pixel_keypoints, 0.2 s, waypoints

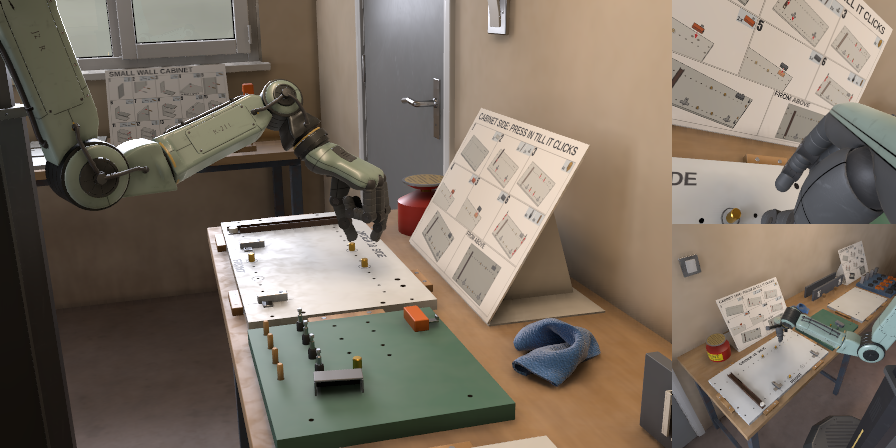R 48 13 1315, 10 96 26, 93 0 -38, 11, tips 20 35 149, 21 77 150, 8 53 84, -13 48 77. Base. Camera 457, -4 -96 -28

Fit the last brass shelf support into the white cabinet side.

R518410463518515463531515464t500500500i500500500m499501504r500500502
